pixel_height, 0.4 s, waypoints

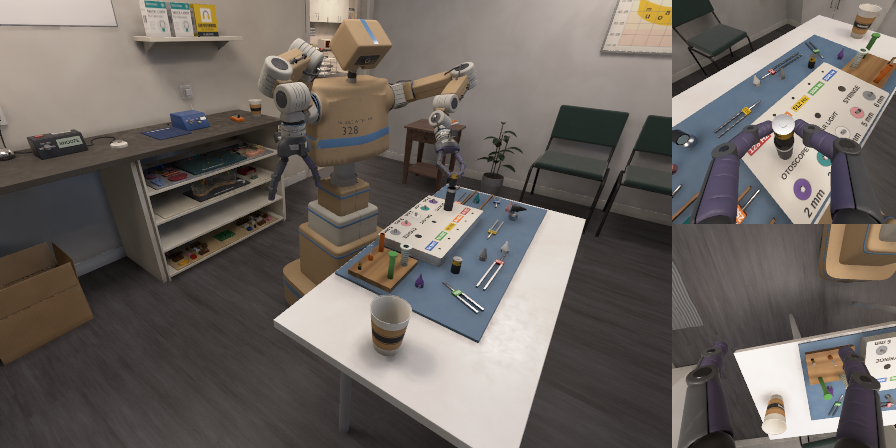R -102 383 876, 0 100 0, 78 0 63, 126, tips 0 -74 146, 0 74 147. L 429 449 1181, 10 60 -79, -99 0 -13, 19, tips 0 18 145, 0 -18 146. Base. Camera 634, 1 49 87, 100 -2 0

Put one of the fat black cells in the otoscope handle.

R295187251 L453174182500499501485t500482492i500528487 B501500500
